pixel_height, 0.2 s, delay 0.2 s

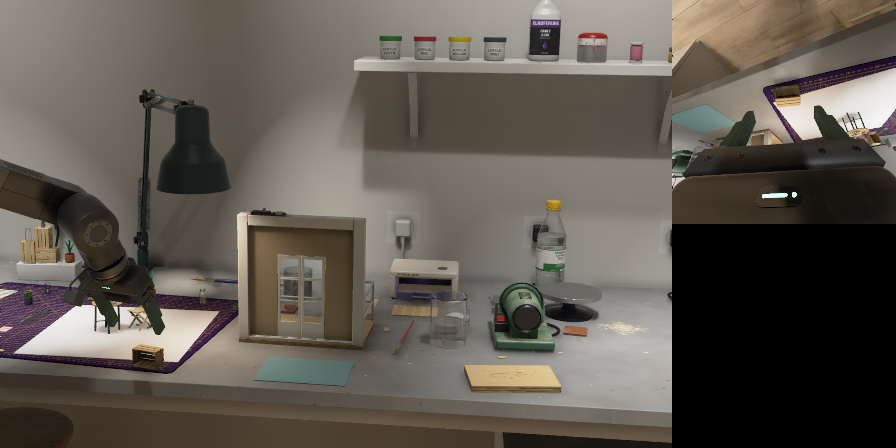R -340 526 1626, 20 87 45, -91 0 41, 85. Base. Camera 624, 0 21 98, 100 -1 0

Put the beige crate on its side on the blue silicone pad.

R137329082500500500500 B500500500
